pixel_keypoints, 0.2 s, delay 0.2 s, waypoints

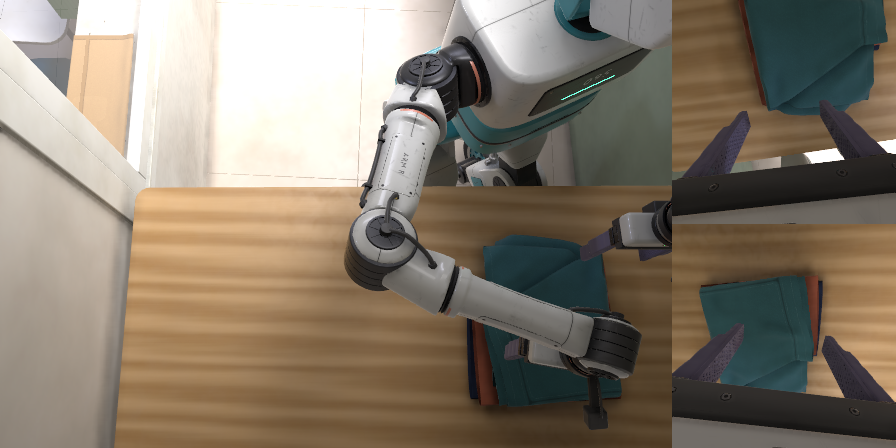R 343 219 961, 5 27 96, -98 -16 9, 107. L 491 51 1035, -5 28 96, -100 0 -5, 95. Base. Camera 1193, 0 -25 -97

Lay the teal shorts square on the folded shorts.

R639650501671682494588643506 L806503480731528482803533483 B500500500
